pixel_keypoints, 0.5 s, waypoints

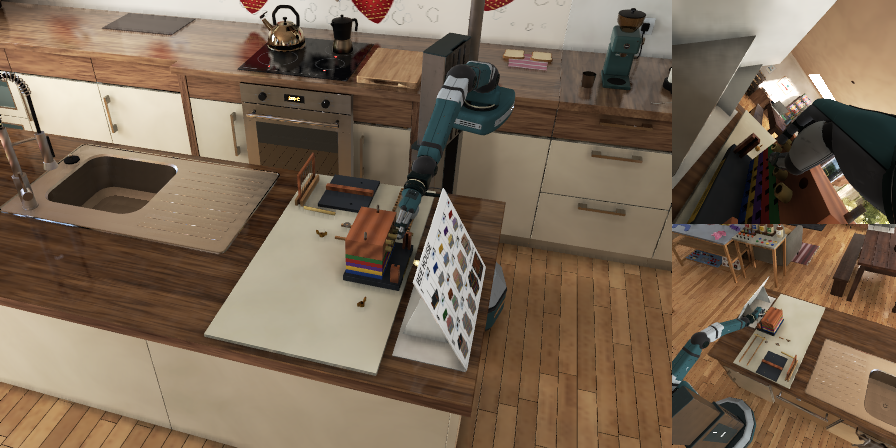R 188 31 1790, -31 94 11, -28 2 -96, 8, tips 15 31 124, 15 63 125, 7 44 74. Base. Camera 1227, -2 -81 -59

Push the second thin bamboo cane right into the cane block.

R573455502560513502558514502t500500500i500499500m500500499 B500500500
